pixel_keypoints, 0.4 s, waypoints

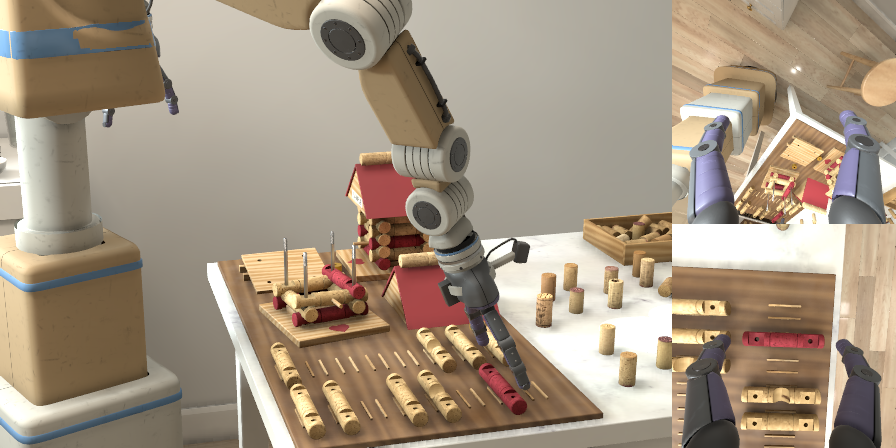R 217 175 1471, 37 86 35, 23 28 -93, 126, tips 0 -72 146, 0 71 147. L -353 -201 2029, 1 96 29, 68 -22 70, 126, tips 0 75 146, 0 -74 147. Base. Camera 658, -1 -96 -29

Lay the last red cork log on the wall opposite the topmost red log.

R633625509643706507683771510t500500500i500499501 B500500500
